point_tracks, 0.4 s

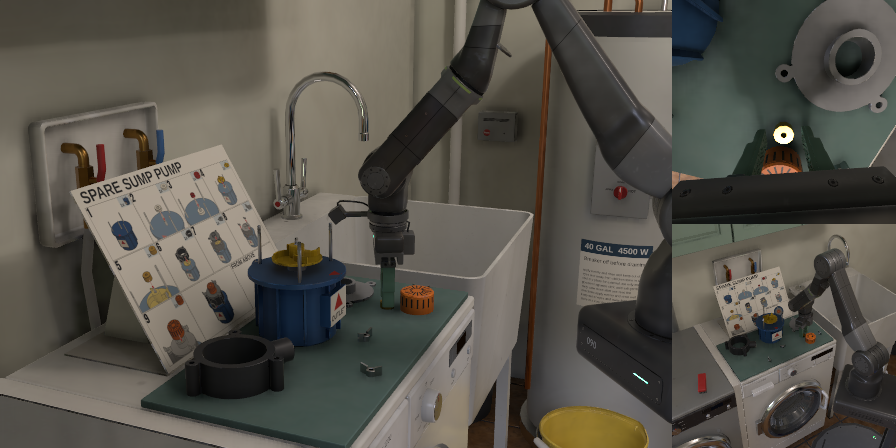R 89 123 1414, 1 96 27, 1 -27 96, 40. Camera 530, -1 -96 -27
0: (386.9, 227.3, 1.382)
1: (387.3, 300.1, 1.385)
2: (385.5, 288.0, 1.443)

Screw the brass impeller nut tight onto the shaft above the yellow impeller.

0: (387.1, 232.0, 1.384)
1: (386.8, 300.5, 1.406)
2: (386.2, 296.4, 1.426)
